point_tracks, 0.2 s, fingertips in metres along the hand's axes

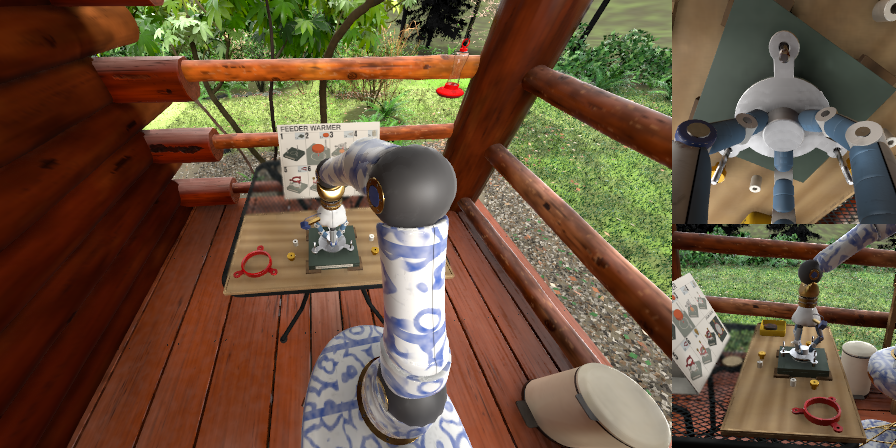R -13 44 742, 0 68 73, -9 -73 68, 30, tips 0 -24 146, 19 11 146, -20 11 146. Camera 1378, 0 -69 -73
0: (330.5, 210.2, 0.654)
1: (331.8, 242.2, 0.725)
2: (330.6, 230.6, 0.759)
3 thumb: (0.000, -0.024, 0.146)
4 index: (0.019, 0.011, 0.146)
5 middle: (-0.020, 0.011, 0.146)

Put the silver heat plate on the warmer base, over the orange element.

0: (330.5, 210.2, 0.654)
1: (331.9, 242.9, 0.724)
2: (330.5, 230.0, 0.761)
3 thumb: (0.000, -0.027, 0.146)
4 index: (0.022, 0.013, 0.147)
5 middle: (-0.023, 0.012, 0.147)
